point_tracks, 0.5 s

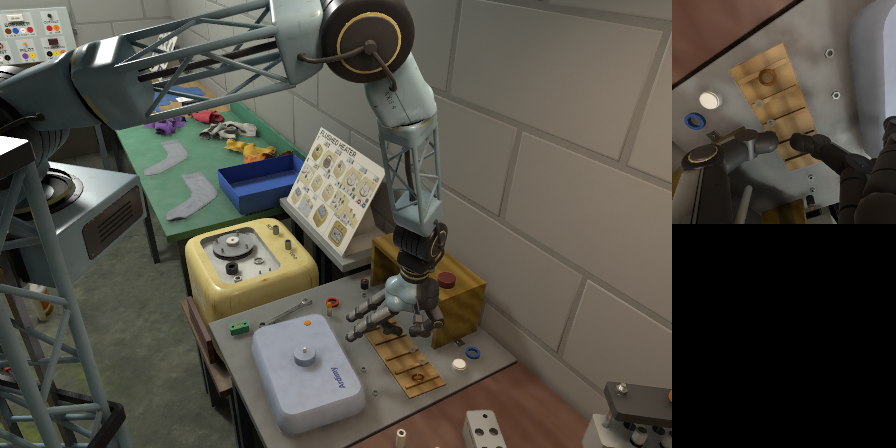R 158 250 1126, -2 82 57, -100 -5 3, 13, tips 0 -19 158, 30 124 157, 0 17 160, -30 125 157. Camera 878, 0 -85 -52
0: (410.2, 293.7, 1.057)
1: (411.6, 333.0, 1.125)
2: (397.2, 332.2, 1.126)
3: (0.000, -0.019, 0.158)
4: (0.030, 0.124, 0.157)
5: (0.000, 0.017, 0.160)
6: (-0.030, 0.125, 0.157)

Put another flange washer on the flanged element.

0: (429.3, 317.0, 1.058)
1: (429.8, 353.6, 1.129)
2: (415.6, 354.4, 1.126)
4: (0.030, 0.124, 0.158)
